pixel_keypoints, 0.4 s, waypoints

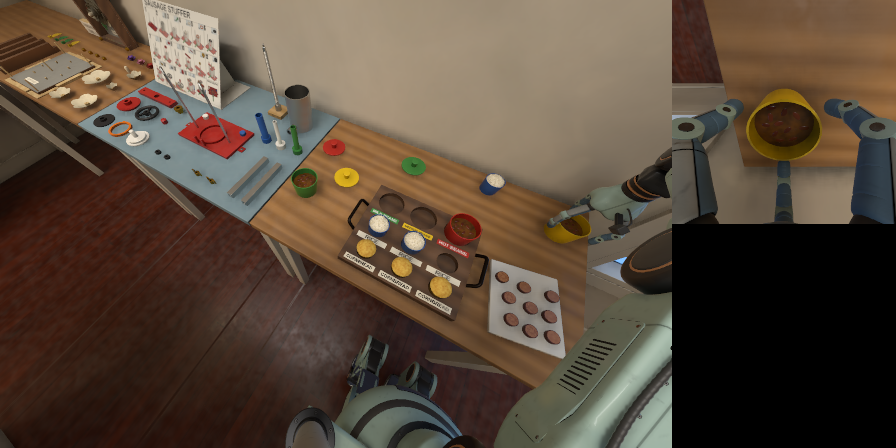R 672 0 633, 0 47 88, -49 -77 41, 101, tips 0 -59 146, 51 29 147, -50 29 147. Base. Camera 613, 0 -48 -88

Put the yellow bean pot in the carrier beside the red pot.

R780464507753523509716478503t500507500i495497500m505497500 B500500500
